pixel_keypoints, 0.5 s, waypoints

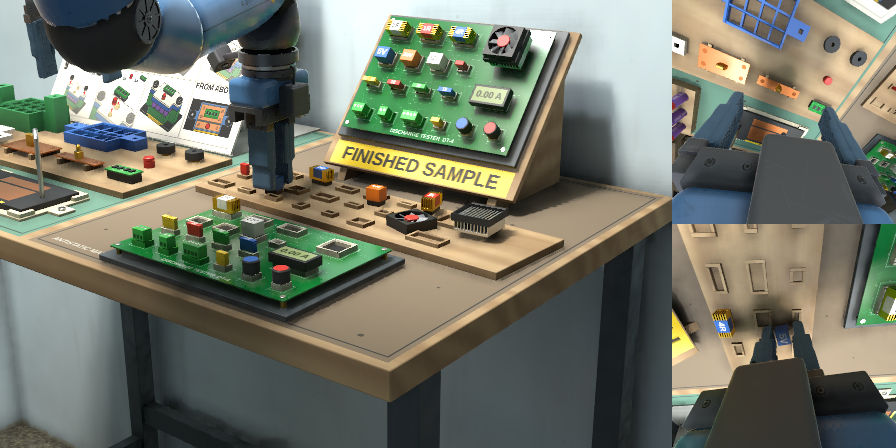R -76 -58 1278, 2 94 33, -56 28 -78, 23. L -332 -200 1382, 7 92 39, 90 11 -43, 94. Base. Camera 1217, -2 -94 -33

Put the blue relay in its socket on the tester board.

R433279500441423493431429507 L227136500279271500210265500 B500500500
